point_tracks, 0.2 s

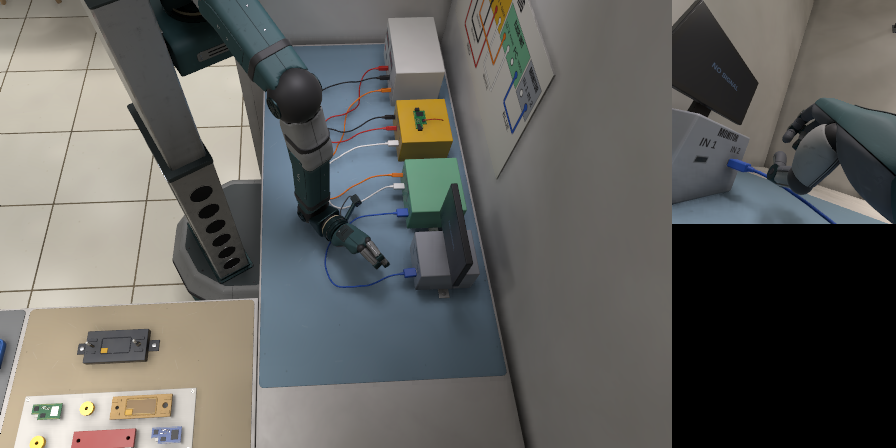R 114 95 1083, 73 68 7, 6 4 -100, 8, tips 17 31 107, 18 63 107, 7 43 75. Base. Camera 1076, 1 -47 -88
0: (346.9, 229.3, 1.075)
1: (385.8, 265.4, 1.097)
2: (387.9, 266.9, 1.070)
3: (0.017, 0.031, 0.107)
4: (0.018, 0.063, 0.107)
5: (0.007, 0.043, 0.075)
base: (0.000, 0.000, 0.000)

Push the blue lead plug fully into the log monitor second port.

0: (347.7, 230.1, 1.075)
1: (386.3, 266.1, 1.098)
2: (388.5, 267.7, 1.071)
base: (0.000, 0.000, 0.001)
